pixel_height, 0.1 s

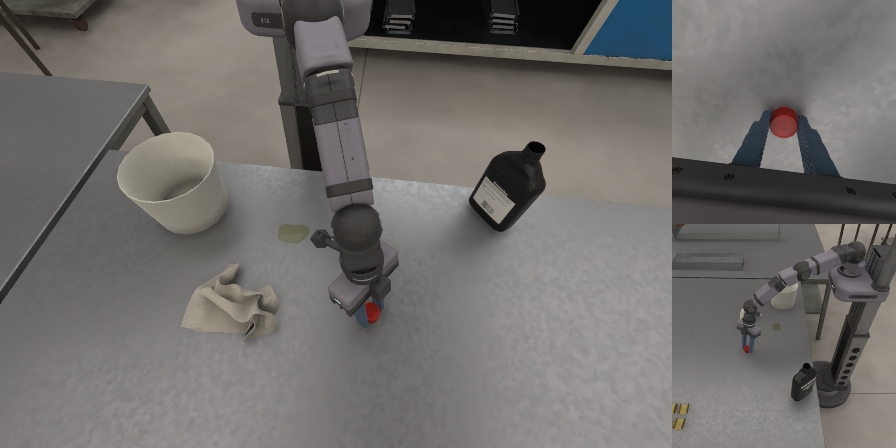R 67 647 189, 15 98 -15, 69 0 72, 39. Camera 661, 0 85 53, 100 0 0

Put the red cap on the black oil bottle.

R370305039500499500490
